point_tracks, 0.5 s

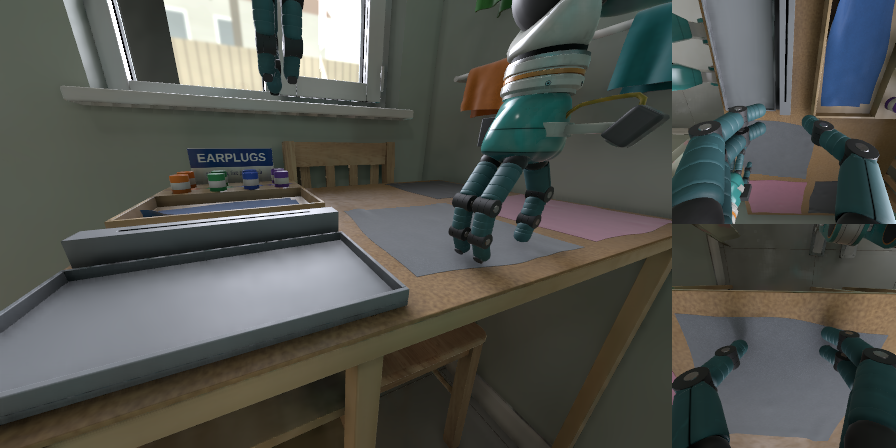R 195 15 267, 0 94 33, -91 14 -40, 81, tips 0 -50 146, 12 49 146, -12 48 146. L -64 -163 239, 0 95 32, -33 -30 89, 40, tips 0 29 145, 12 -28 146, -12 -28 147. Base. Head -19 19. Camera 123, 0 -95 -32
0: (527.4, 126.4, 0.227)
1: (523.1, 229.3, 0.287)
2: (470.7, 243.5, 0.246)
3: (0.000, -0.050, 0.146)
4: (0.012, 0.049, 0.146)
5: (-0.012, 0.048, 0.146)
10: (262.9, -86.0, 0.200)
11: (272.9, 78.3, 0.266)
12: (277.9, 61.1, 0.212)
13: (0.000, 0.029, 0.145)
14: (0.012, -0.028, 0.146)
15: (-0.012, -0.028, 0.147)
base: (0.000, 0.000, 0.000)
head: (-0.329, 0.331)

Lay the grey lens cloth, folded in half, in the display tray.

0: (529.5, 98.7, 0.234)
1: (512.1, 205.2, 0.292)
2: (488.7, 214.0, 0.256)
3: (0.000, -0.035, 0.146)
4: (0.012, 0.029, 0.146)
5: (-0.012, 0.029, 0.146)
10: (289.9, -50.0, 0.212)
11: (293.4, 98.8, 0.276)
12: (302.2, 87.8, 0.225)
13: (0.000, 0.027, 0.145)
14: (0.012, -0.026, 0.146)
15: (-0.012, -0.027, 0.147)
head: (-0.327, 0.331)
